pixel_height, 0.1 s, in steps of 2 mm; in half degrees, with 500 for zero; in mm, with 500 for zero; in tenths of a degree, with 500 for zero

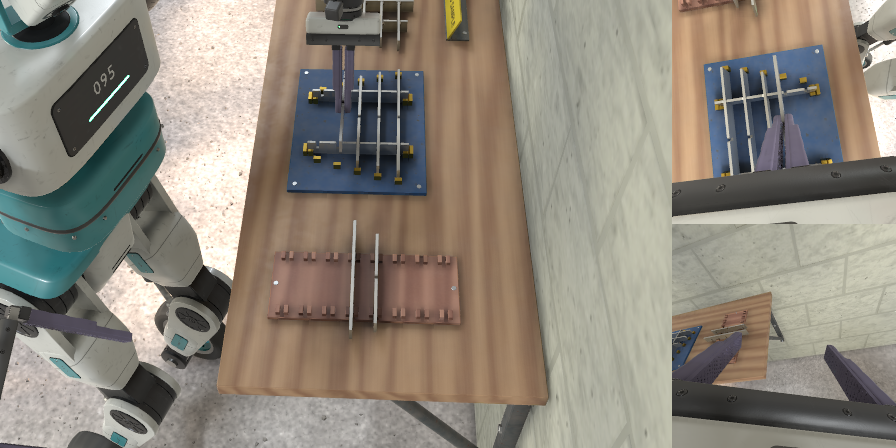R -281 845 413, 83 55 10, -14 38 -92, 128. L -7 1024 1082, -2 92 -39, -100 0 6, 5. Base. Camera 1921, -2 79 62, 100 2 0

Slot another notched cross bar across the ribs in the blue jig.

R107395538 L339103443500500500495 B500500500
